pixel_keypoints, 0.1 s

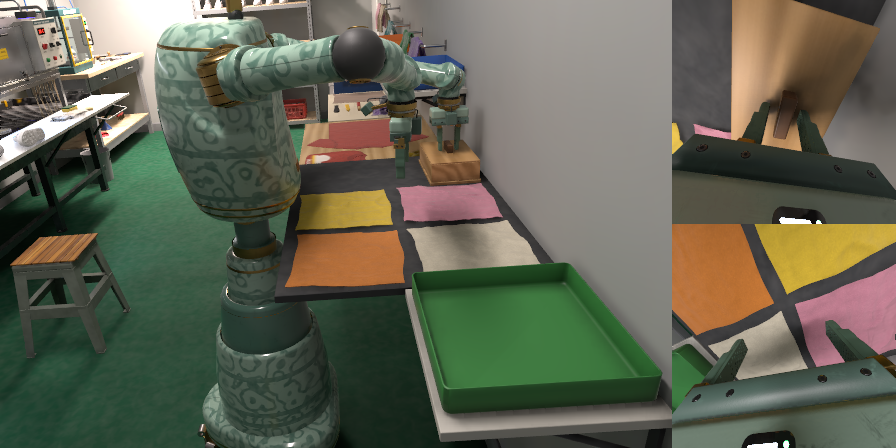R 160 -142 1271, 7 91 42, 19 -42 89, 110. L 351 -244 1656, 7 91 42, 100 -7 -1, 40. Base. Camera 583, -7 -91 -42

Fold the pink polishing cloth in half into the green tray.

R567339503564424507572400500 L611320497622376497600379497
